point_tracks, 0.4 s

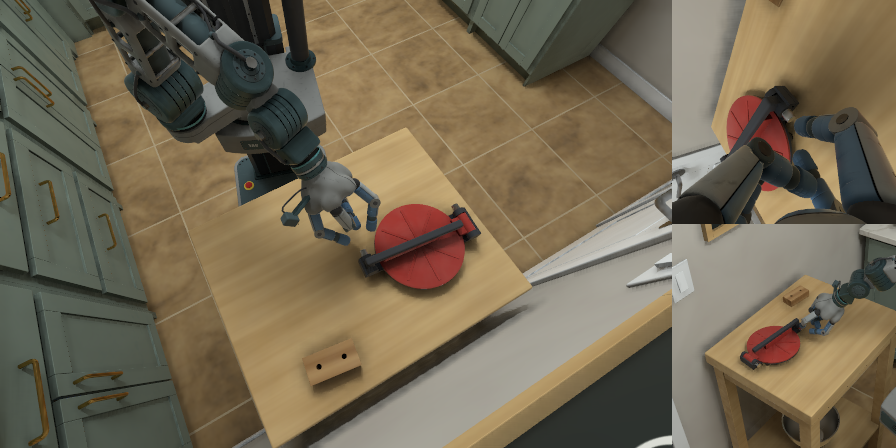R 42 14 626, 51 68 53, -12 -55 82, 0, tips 0 28 121, 29 0 157, 0 28 158, -28 0 157. Camera 662, -2 -38 -93
0: (324.5, 185.6, 0.563)
1: (356.7, 233.1, 0.618)
2: (355.0, 227.4, 0.634)
3: (0.000, 0.028, 0.121)
4: (0.029, 0.000, 0.157)
5: (0.000, 0.028, 0.158)
6: (-0.028, 0.000, 0.157)

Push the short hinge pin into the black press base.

0: (315.4, 150.4, 0.510)
1: (351.4, 205.7, 0.566)
2: (349.6, 200.2, 0.582)
5: (0.000, 0.027, 0.157)
